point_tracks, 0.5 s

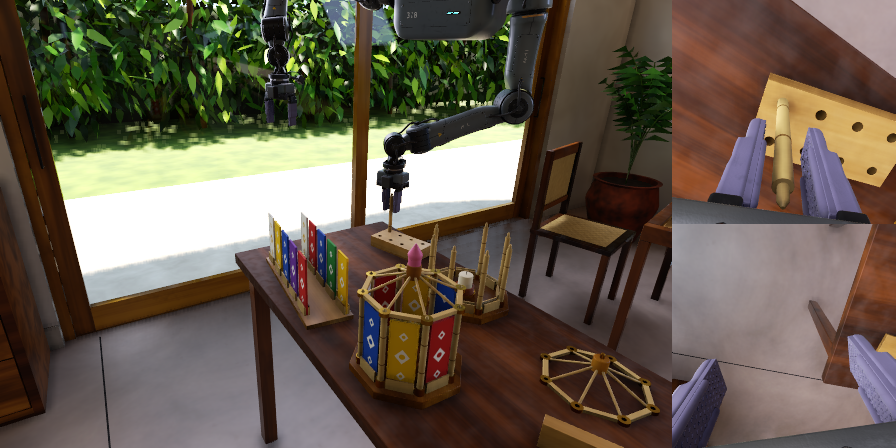R -190 -359 1466, -1 93 38, 79 23 -56, 94. L 183 -55 1400, 0 93 37, 79 23 -56, 29. Base. Camera 600, 1 -93 -38
0: (278.8, 83.1, 1.421)
1: (268.7, 117.9, 1.499)
2: (292.3, 121.1, 1.434)
10: (392.2, 171.2, 1.355)
11: (396.8, 208.1, 1.386)
12: (383.9, 204.9, 1.414)
base: (0.000, 0.000, 0.000)

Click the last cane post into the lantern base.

0: (278.7, 83.1, 1.421)
1: (268.6, 117.9, 1.499)
2: (292.3, 121.1, 1.434)
10: (392.3, 172.7, 1.357)
11: (392.9, 208.5, 1.396)
12: (387.6, 207.2, 1.408)
